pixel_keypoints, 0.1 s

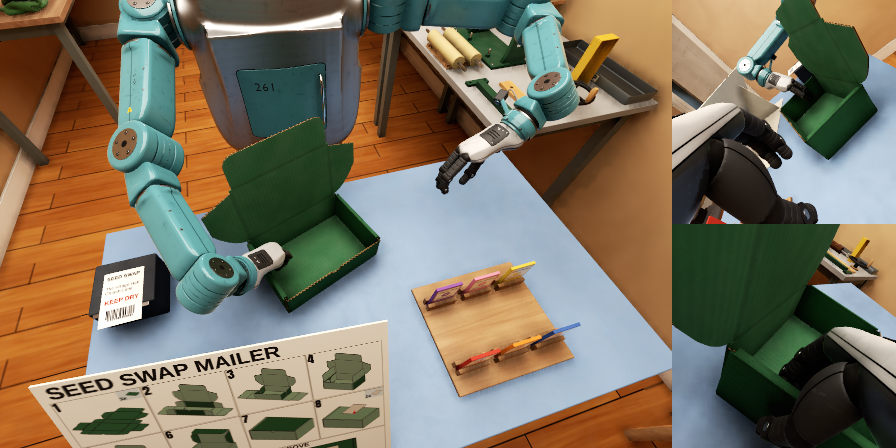R -150 98 687, -16 40 90, 75 -54 38, 30, tips 15 25 124, 21 69 125, 4 69 126. L 245 -87 664, -23 65 72, 84 -24 48, 50, tips 15 -14 124, 21 -79 125, 4 -80 125. Base. Camera 667, 0 -57 -82

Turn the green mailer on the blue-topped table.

R427541501421576503437558499t500505500i500495500m500495500 L648363500t500500500i500500500m500500500 B500500500
